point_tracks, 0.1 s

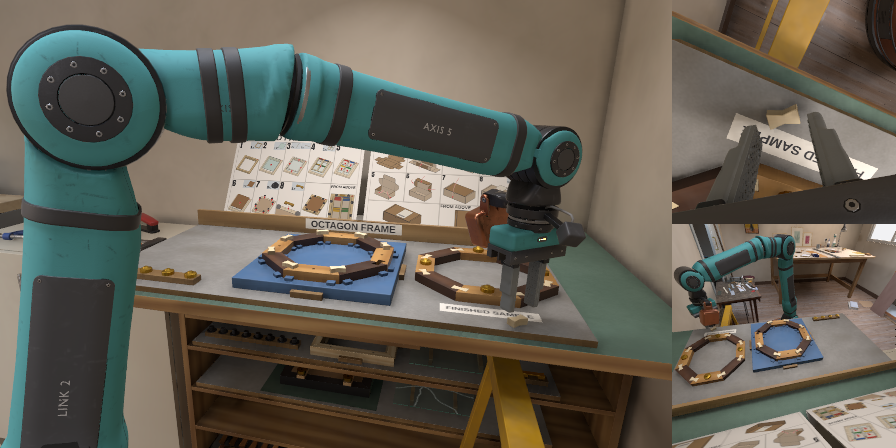R 286 119 652, -1 96 26, -92 10 -38, 39. Base. Camera 338, 1 -96 -26
0: (529.0, 225.1, 0.620)
1: (532.8, 296.3, 0.663)
2: (504.4, 302.5, 0.641)
base: (0.000, 0.000, 0.000)

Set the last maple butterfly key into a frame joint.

0: (528.2, 233.9, 0.623)
1: (532.1, 304.2, 0.666)
2: (503.8, 310.7, 0.644)
